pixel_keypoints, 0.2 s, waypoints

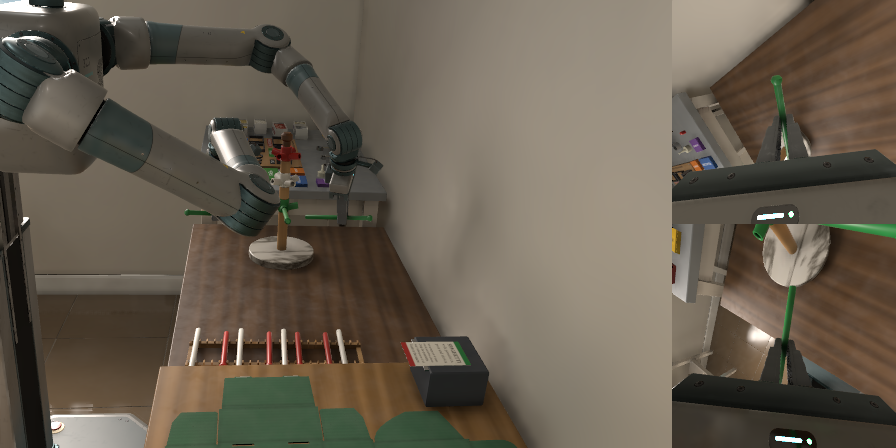R -313 -28 1643, -22 71 67, 35 69 -63, 11. L 18 -18 1686, -1 72 69, -21 68 -71, 11. Base. Camera 803, 8 -92 -38

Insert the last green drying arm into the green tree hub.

R382409531381453533381461537 L512417533509467538509460533 B500500500
